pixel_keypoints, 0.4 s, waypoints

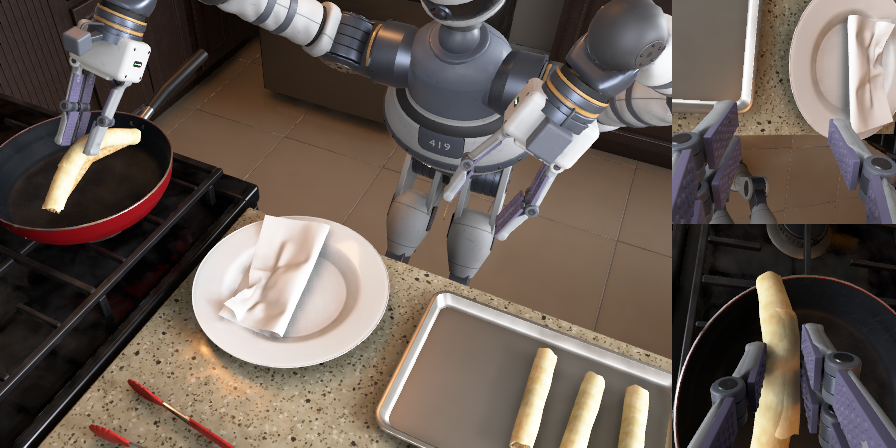R -341 -117 849, -39 89 23, -89 -43 16, 23. L 168 -24 729, -46 67 58, -85 -52 -8, 60. Camera 1606, 0 -71 -70

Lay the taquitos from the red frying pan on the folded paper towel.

R373283476362423470336409469 L711349500
